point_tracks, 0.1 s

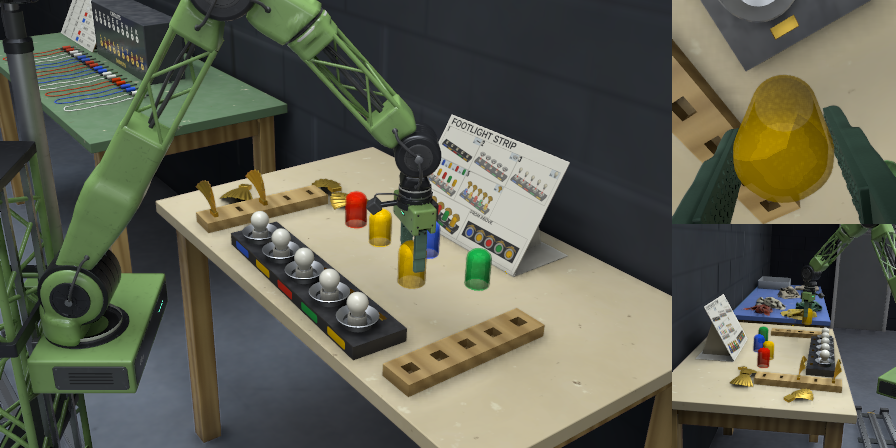R 154 76 1652, 1 90 44, -29 -42 86, 56. Base. Camera 959, 0 -90 -44
0: (413.5, 206.9, 1.599)
1: (418.6, 269.7, 1.619)
2: (404.7, 252.3, 1.684)
base: (0.000, 0.000, 0.000)

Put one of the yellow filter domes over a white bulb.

0: (385.6, 203.6, 1.577)
1: (390.1, 266.9, 1.599)
2: (378.0, 250.1, 1.661)
